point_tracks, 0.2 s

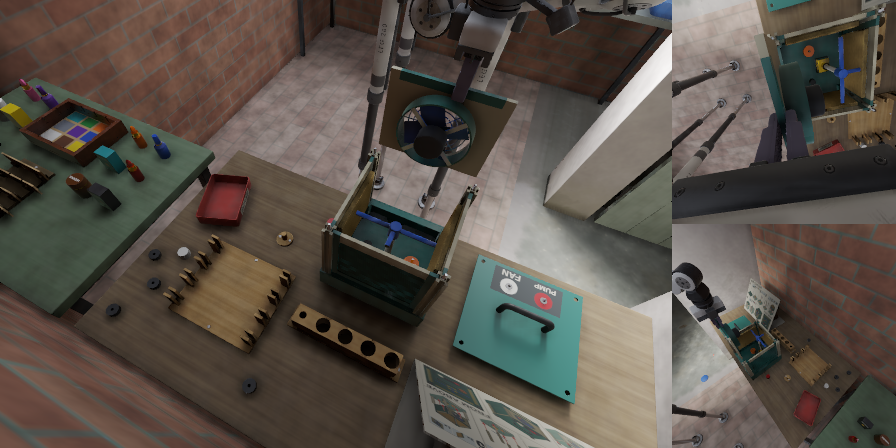R 201 -214 525, -3 55 84, -44 75 -50, 7. Base. Camera 748, 3 -54 -84
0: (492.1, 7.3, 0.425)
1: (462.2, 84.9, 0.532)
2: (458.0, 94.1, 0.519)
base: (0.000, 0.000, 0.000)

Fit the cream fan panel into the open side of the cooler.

0: (489.9, 19.6, 0.439)
1: (460.2, 93.9, 0.544)
2: (457.2, 100.7, 0.534)
